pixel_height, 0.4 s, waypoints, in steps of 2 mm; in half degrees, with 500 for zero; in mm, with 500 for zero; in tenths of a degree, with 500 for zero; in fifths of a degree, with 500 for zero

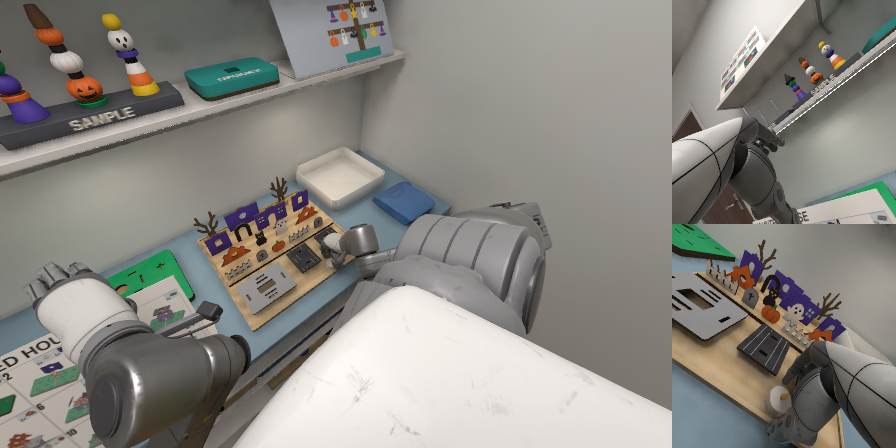R -14 736 507, 0 100 0, -65 0 76, 34, tips 13 16 134, 17 85 135, 7 47 81, -11 43 72. L -354 368 183, -57 74 36, 62 68 -39, 104, tips 9 10 133, 25 -112 135, 6 -113 135, -11 -113 131. Base. Head -58 47. Camera 1569, 0 73 68, 100 0 0

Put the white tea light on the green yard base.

R331261416500500500494t501504500i500495500m499500500r500500500 L103299600 B500500500
